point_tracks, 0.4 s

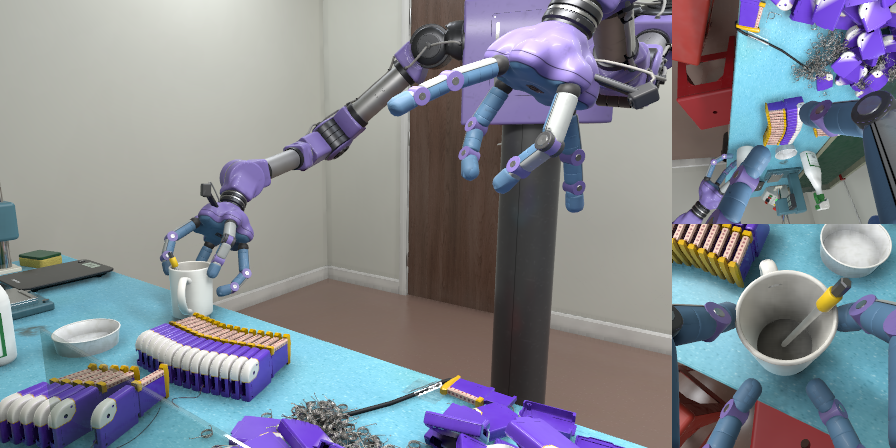R -267 111 989, -20 80 -57, -56 38 73, 88, tips 0 -62 178, 63 5 178, 0 45 175, -45 0 175. L 184 -63 602, -44 88 16, 29 31 -90, 46, tips 0 33 179, 146 0 158, 0 -32 179, -146 0 157. Camera 1100, -1 -98 -18
0: (220.2, 230.2, 1.057)
1: (210.6, 270.6, 0.949)
2: (191.0, 286.8, 1.028)
3: (0.000, -0.062, 0.178)
4: (0.063, 0.005, 0.178)
5: (0.000, 0.045, 0.175)
6: (-0.045, 0.000, 0.175)
10: (537.3, 78.8, 0.584)
11: (503.6, 177.0, 0.573)
12: (472.6, 165.5, 0.632)
13: (0.000, 0.033, 0.179)
14: (0.146, 0.000, 0.158)
15: (0.000, -0.032, 0.179)
16: (-0.146, 0.000, 0.157)

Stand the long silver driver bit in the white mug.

0: (220.2, 233.3, 1.058)
1: (209.1, 275.0, 0.956)
2: (192.2, 288.9, 1.024)
3: (0.000, -0.051, 0.176)
4: (0.046, -0.008, 0.175)
10: (537.4, 78.8, 0.584)
11: (503.7, 177.1, 0.573)
12: (472.6, 165.4, 0.632)
15: (0.000, -0.033, 0.179)
16: (-0.145, 0.000, 0.158)
